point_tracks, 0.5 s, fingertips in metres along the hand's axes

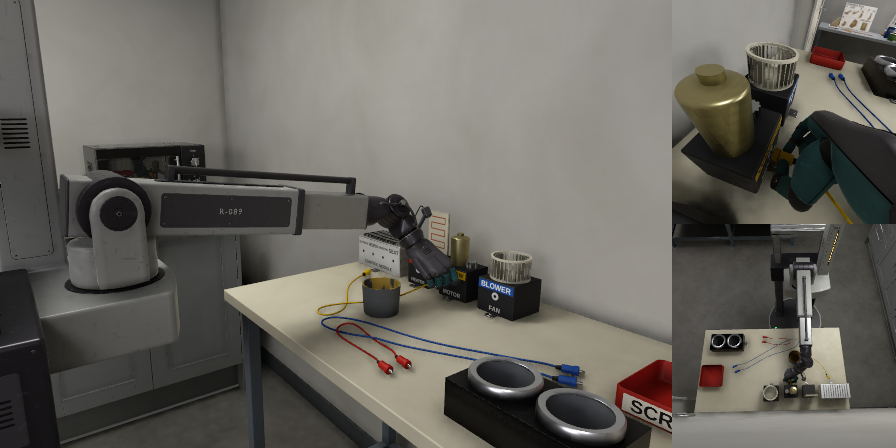R 271 154 1224, 33 79 52, 52 31 -80, 0, tips 17 36 104, 19 58 103, 7 32 70, -8 29 64, -17 31 57. Base. Camera 1297, -1 -98 -21
0: (433.7, 248.1, 1.162)
1: (441.7, 283.6, 1.232)
2: (447.4, 286.9, 1.216)
3 thumb: (0.017, 0.036, 0.104)
4 index: (0.019, 0.058, 0.103)
5 middle: (0.007, 0.032, 0.070)
6 ring: (-0.008, 0.029, 0.064)
7 little: (-0.017, 0.031, 0.057)
base: (0.000, 0.000, 0.000)

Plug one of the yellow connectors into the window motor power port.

0: (436.4, 247.3, 1.172)
1: (445.1, 283.0, 1.240)
2: (450.4, 286.4, 1.223)
3 thumb: (0.020, 0.050, 0.094)
4 index: (0.022, 0.044, 0.094)
6 ring: (-0.009, 0.029, 0.063)
7 little: (-0.016, 0.031, 0.058)
